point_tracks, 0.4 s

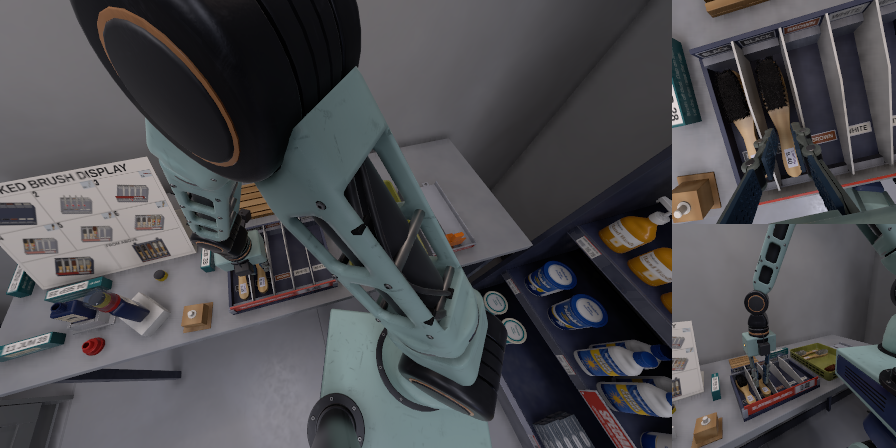R -216 121 676, -4 40 92, 96 -23 14, 23. Base. Camera 695, 0 -53 -85
0: (244.3, 254.1, 0.566)
1: (249.4, 268.3, 0.673)
2: (265.1, 264.3, 0.679)
base: (0.000, 0.000, 0.000)

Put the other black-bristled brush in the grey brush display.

0: (242.8, 252.1, 0.557)
1: (247.5, 267.0, 0.663)
2: (264.9, 262.6, 0.670)
